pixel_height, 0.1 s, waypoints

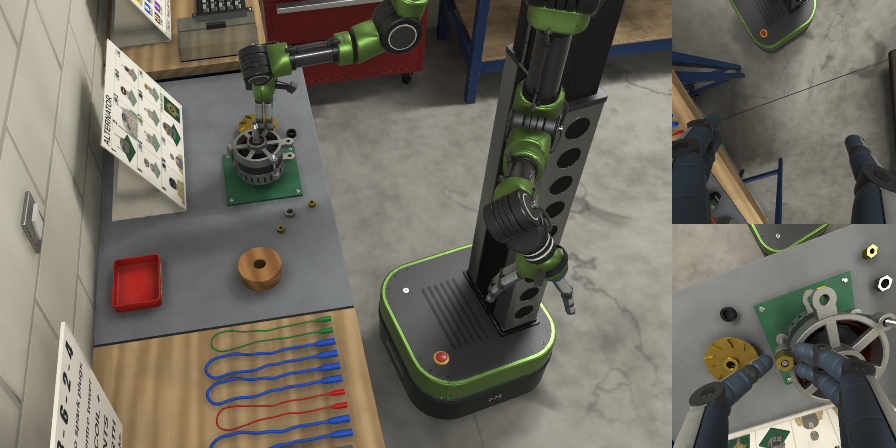R -214 1302 1475, -1 100 -5, -7 -5 -100, 22, tips 0 -20 146, 12 19 146, -12 19 146. L 340 1183 814, 0 100 0, 96 0 -28, 126, tips 0 75 145, 12 -74 147, -12 -74 147. Base. Camera 1439, -2 76 65, 100 3 0

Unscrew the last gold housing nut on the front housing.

R267120138501559500490t500506500i500496500m500496500 L530299256500500500500 B500500500
